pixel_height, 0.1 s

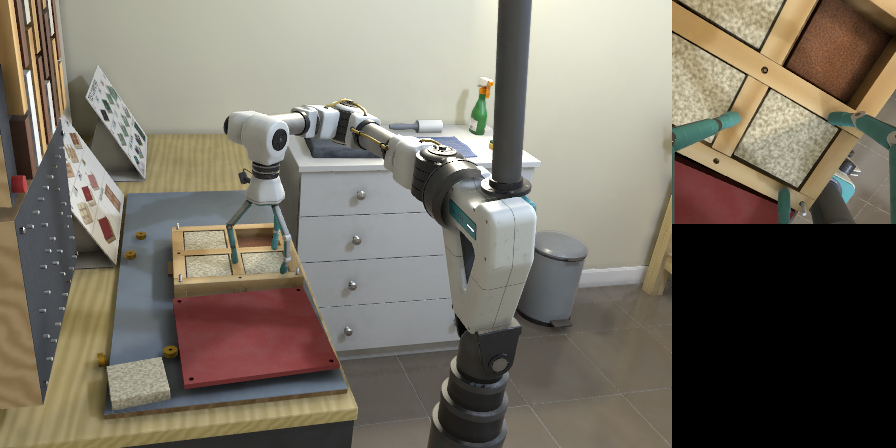R -115 715 1308, 0 100 0, 97 0 24, 117, tips 0 -64 200, 55 32 199, -57 33 199. Base. Camera 784, 3 43 90, 100 -7 0

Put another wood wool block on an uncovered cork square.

R263255073500500500501t500500500i500500500m498501500 B500500500
